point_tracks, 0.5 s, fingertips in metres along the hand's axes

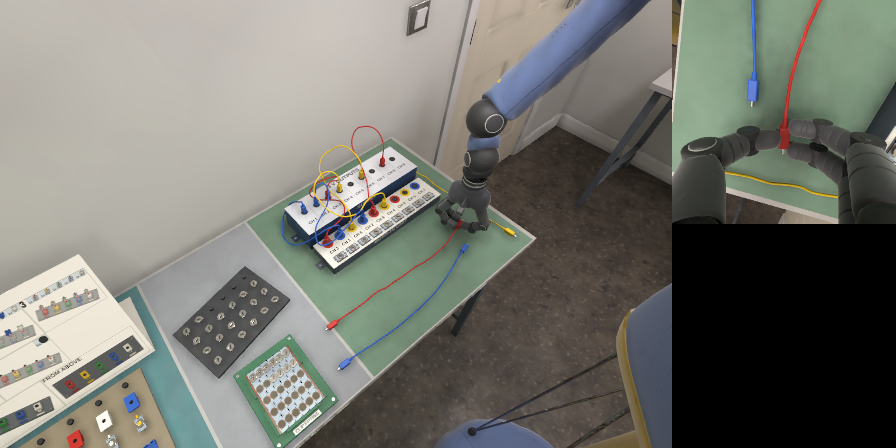R 364 5 1110, 5 62 78, -81 -43 40, 7, tips 0 -15 157, 15 14 159, -15 14 159. Base. Camera 921, -4 -61 -79
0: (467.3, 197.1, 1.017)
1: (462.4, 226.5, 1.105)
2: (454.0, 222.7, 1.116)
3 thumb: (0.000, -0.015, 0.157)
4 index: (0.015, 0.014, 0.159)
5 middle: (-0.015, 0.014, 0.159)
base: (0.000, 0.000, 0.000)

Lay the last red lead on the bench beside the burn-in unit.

0: (468.5, 199.0, 1.031)
1: (462.6, 227.4, 1.121)
2: (456.3, 224.5, 1.129)
3 thumb: (0.000, 0.003, 0.147)
4 index: (0.015, -0.001, 0.151)
5 middle: (-0.015, -0.002, 0.151)
